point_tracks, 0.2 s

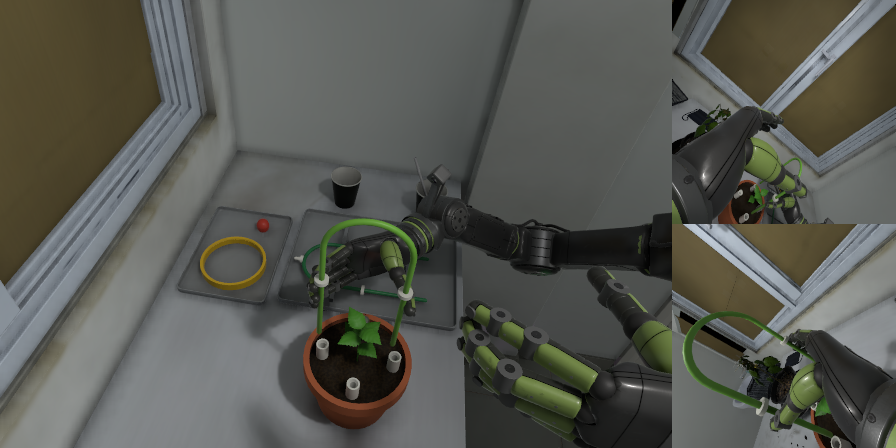R 34 97 643, -16 68 -71, -99 -12 11, 96, tips 1 -17 118, 24 112 120, 3 110 121, -15 112 116, -28 116 94. L 155 56 362, -40 -57 72, 91 -21 35, 96, tips 15 12 123, 21 -106 124, 4 -106 125, -13 -107 122, -28 -104 102. Base. Camera 781, 4 -72 -69
0: (371.2, 233.4, 0.728)
1: (405.2, 302.9, 0.636)
2: (317.7, 291.0, 0.649)
3: (0.001, -0.017, 0.118)
4: (0.024, 0.112, 0.120)
5: (0.003, 0.110, 0.121)
6: (-0.015, 0.112, 0.116)
7: (-0.028, 0.116, 0.094)
10: (695.1, 443.1, 0.276)
11: (601.2, 279.1, 0.382)
12: (481.2, 320.1, 0.342)
13: (0.015, 0.012, 0.123)
14: (0.021, -0.106, 0.124)
15: (0.004, -0.106, 0.125)
16: (-0.013, -0.107, 0.122)
17: (-0.028, -0.104, 0.102)
base: (0.000, 0.000, 0.000)

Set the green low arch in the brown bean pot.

0: (373.4, 237.3, 0.730)
1: (407.4, 306.3, 0.636)
2: (320.0, 294.7, 0.651)
3: (0.000, 0.003, 0.123)
4: (0.024, 0.106, 0.122)
5: (0.003, 0.103, 0.122)
6: (-0.016, 0.106, 0.119)
7: (-0.028, 0.117, 0.093)
10: (694.7, 442.9, 0.276)
11: (600.9, 279.1, 0.382)
12: (480.9, 319.9, 0.342)
